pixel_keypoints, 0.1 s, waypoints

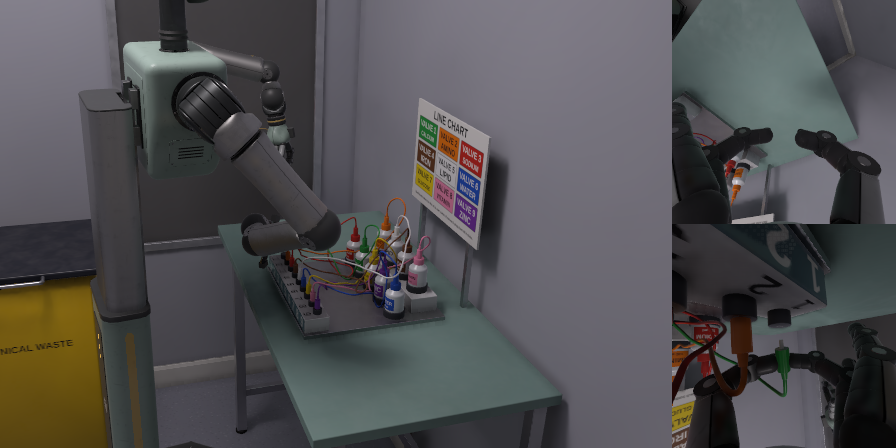R -146 52 2184, 29 18 94, -94 -16 31, 6, tips 0 -14 128, 23 78 145, 0 10 130, -23 78 145. L -165 -181 2425, 15 94 31, 36 -34 87, 22, tips 0 21 129, 23 -102 129, 0 -19 131, -23 -100 131. Base. Camera 993, 3 -92 -39

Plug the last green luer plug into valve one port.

R435524502453530503448529502t500515491i500501500m500475482 L442362500450414498447417502t500500500i500500501m500500500r500498498 B500500500
